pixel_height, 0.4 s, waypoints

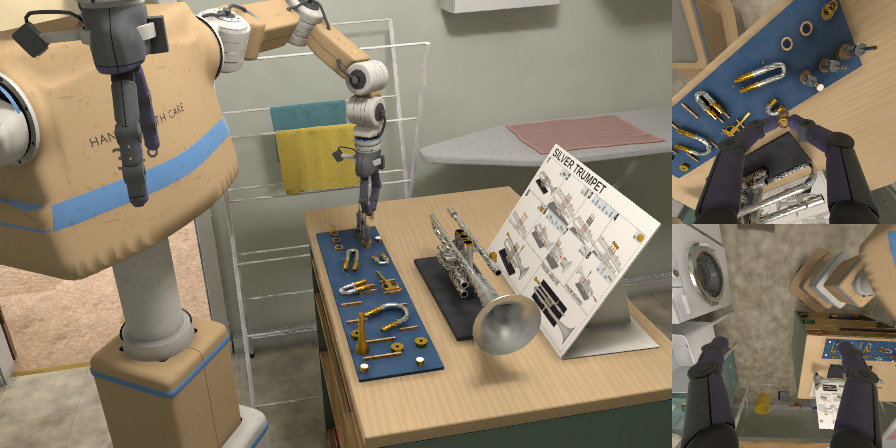R -199 215 596, 0 100 0, -17 0 99, 126, tips 0 -74 146, 0 74 147. L 44 645 1381, 1 100 0, 39 -1 92, 8, tips 0 12 145, 0 -12 146. Base. Camera 784, -3 44 90, 100 6 0

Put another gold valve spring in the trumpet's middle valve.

R144160569500500500500 L405204175500508501492t500491497i500513495 B500500500
